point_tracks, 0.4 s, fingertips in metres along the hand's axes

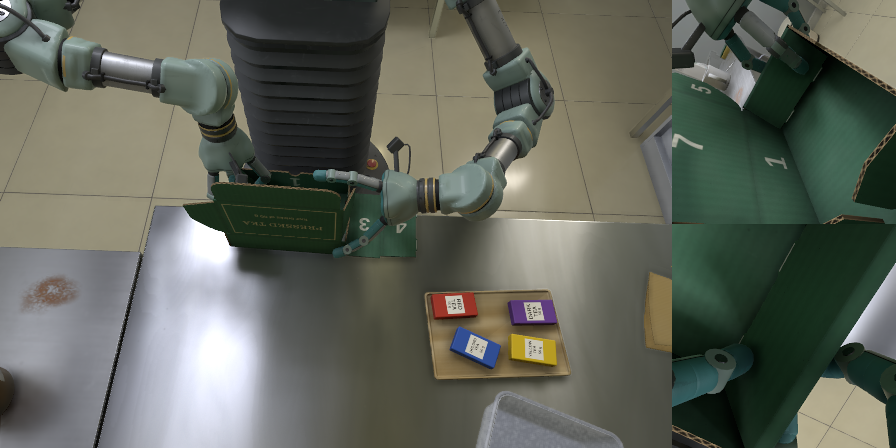R -185 -62 872, 4 61 79, -100 -3 8, 39, tips 0 -30 145, 23 13 145, -23 13 144. L -4 -40 809, -96 5 27, 20 -55 81, 142, tips 0 90 142, 74 -42 144, -79 -46 141. Base. Camera 789, 2 -45 -89
0: (223.2, 143.7, 0.777)
1: (253.3, 191.0, 0.869)
2: (223.1, 190.3, 0.874)
3 thumb: (0.000, -0.030, 0.145)
4 index: (0.023, 0.013, 0.145)
5 middle: (-0.023, 0.013, 0.144)
10: (400.6, 196.3, 0.777)
11: (341.4, 179.1, 0.875)
12: (323.0, 225.8, 0.743)
13 thumb: (0.000, 0.090, 0.142)
14 index: (0.074, -0.042, 0.144)
15 middle: (-0.079, -0.046, 0.141)
base: (0.000, 0.000, 0.000)

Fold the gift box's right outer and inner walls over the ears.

0: (230.6, 147.0, 0.787)
1: (246.7, 194.5, 0.881)
2: (226.7, 192.3, 0.880)
3 thumb: (0.000, -0.025, 0.145)
4 index: (0.018, 0.010, 0.144)
5 middle: (-0.018, 0.011, 0.144)
10: (401.0, 196.4, 0.777)
11: (341.8, 179.2, 0.875)
12: (323.4, 226.0, 0.743)
13 thumb: (0.001, 0.089, 0.142)
14 index: (0.075, -0.043, 0.144)
15 middle: (-0.078, -0.045, 0.141)
